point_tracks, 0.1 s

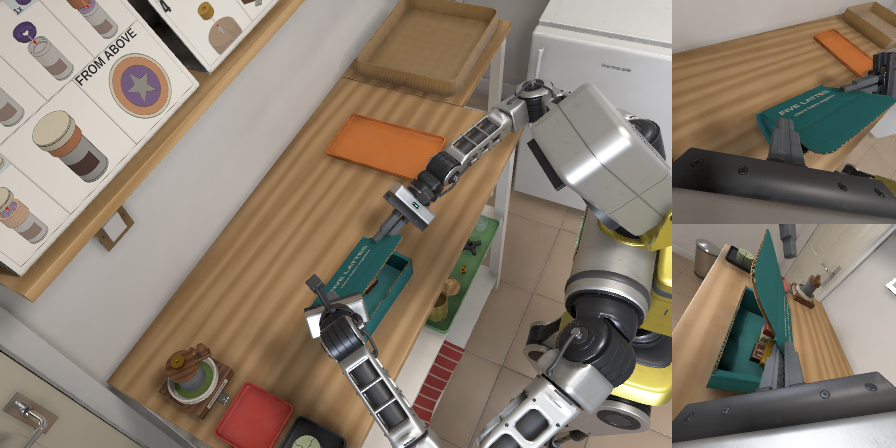R 100 33 1313, -66 75 6, -73 -62 -28, 4. L -8 149 1180, -9 -20 98, 96 -29 3, 0. Base. Camera 1203, -16 -59 -79
0: (415.5, 197.7, 1.305)
1: (383.4, 241.1, 1.316)
2: (375.8, 234.4, 1.309)
10: (336.6, 318.5, 1.063)
11: (335.9, 295.6, 1.180)
12: (326.4, 298.6, 1.179)
base: (0.000, 0.000, 0.000)

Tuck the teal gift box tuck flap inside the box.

0: (416.7, 200.5, 1.311)
1: (383.7, 242.7, 1.324)
2: (377.4, 237.2, 1.318)
10: (353.3, 295.4, 1.065)
11: (350.3, 275.0, 1.182)
12: (340.9, 278.0, 1.181)
